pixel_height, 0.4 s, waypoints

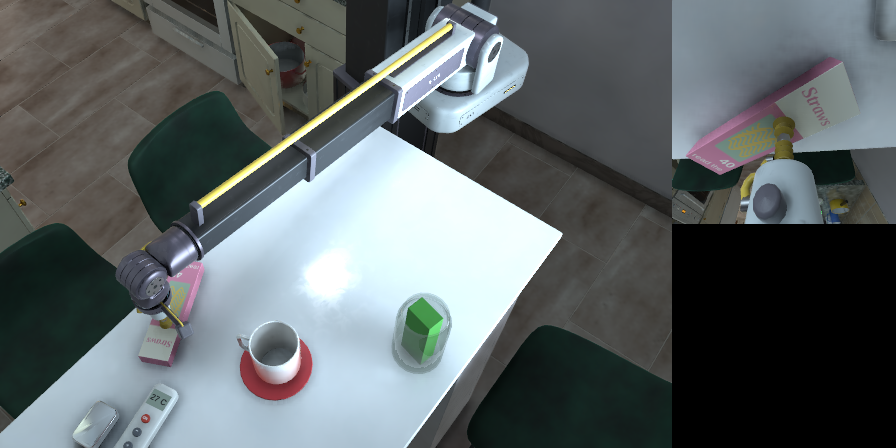R -336 1188 565, 0 100 0, -51 0 -86, 0. Camera 1217, 0 83 56, 100 0 0

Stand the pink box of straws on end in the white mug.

R174294171451496505500
